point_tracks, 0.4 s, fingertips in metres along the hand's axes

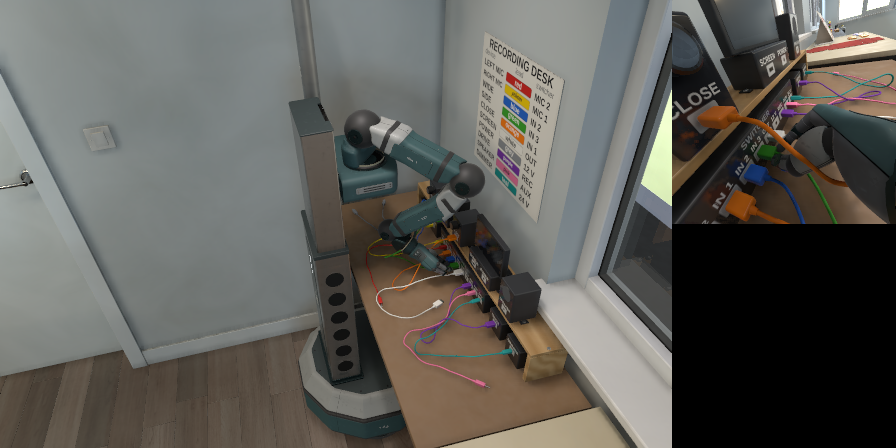R 381 144 1706, 81 30 50, 23 62 -75, 0, tips 14 38 124, 16 59 125, 6 44 71. Base. Camera 1219, -9 -79 -60
0: (421.7, 255.7, 1.646)
1: (446.0, 263.3, 1.714)
2: (448.3, 267.4, 1.699)
3 thumb: (0.014, 0.038, 0.124)
4 index: (0.016, 0.059, 0.125)
5 middle: (0.006, 0.044, 0.071)
base: (0.000, 0.000, 0.000)

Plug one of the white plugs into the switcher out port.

0: (422.0, 256.3, 1.646)
1: (446.3, 263.8, 1.715)
2: (448.7, 268.0, 1.699)
3 thumb: (0.015, 0.035, 0.124)
4 index: (0.016, 0.060, 0.125)
5 middle: (0.006, 0.044, 0.070)
